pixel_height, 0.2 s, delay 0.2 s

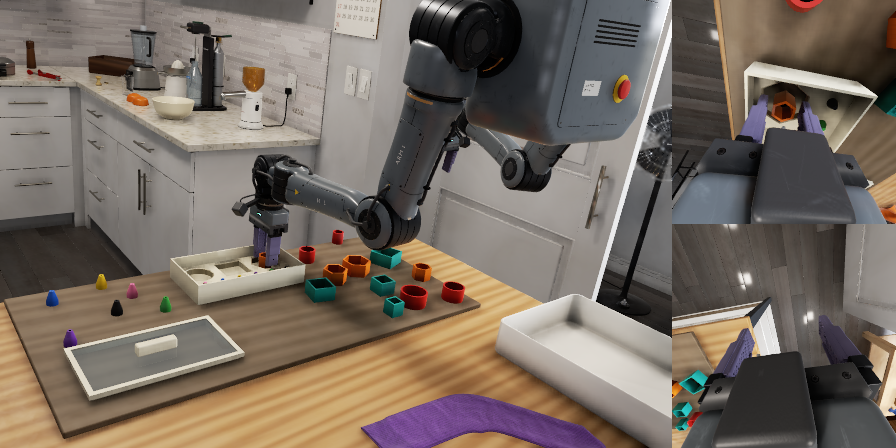R 349 424 1754, -9 98 19, 79 -5 61, 94. L -104 561 1285, -1 100 0, 60 0 -80, 45. Base. Camera 608, 4 34 94, 99 -11 0

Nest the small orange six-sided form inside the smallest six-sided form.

L265254050500500500509 B500500500
